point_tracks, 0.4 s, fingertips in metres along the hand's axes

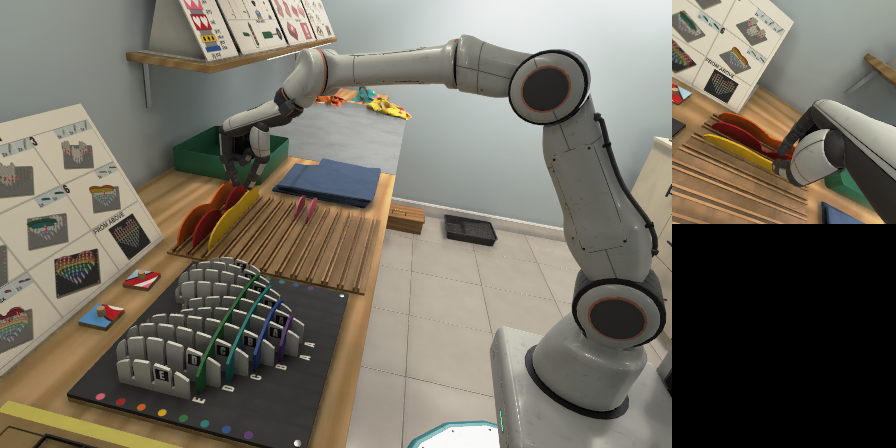R -210 -99 931, -17 87 46, -95 -27 16, 0, tips 21 51 177, 23 81 178, 9 62 105, -14 57 94, -30 56 85. Base. Camera 1302, 12 -88 -46
0: (245.1, 126.8, 0.876)
1: (245.4, 180.1, 0.930)
2: (237.3, 177.9, 0.933)
3 thumb: (0.021, 0.051, 0.177)
4 index: (0.023, 0.081, 0.178)
5 middle: (0.009, 0.062, 0.105)
6 ring: (-0.014, 0.057, 0.094)
7 little: (-0.030, 0.056, 0.085)
base: (0.000, 0.000, 0.000)

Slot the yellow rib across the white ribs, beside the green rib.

0: (246.5, 135.3, 0.903)
1: (245.6, 186.3, 0.958)
2: (237.6, 183.9, 0.961)
3 thumb: (0.021, 0.050, 0.177)
4 index: (0.022, 0.081, 0.178)
7 little: (-0.030, 0.056, 0.084)
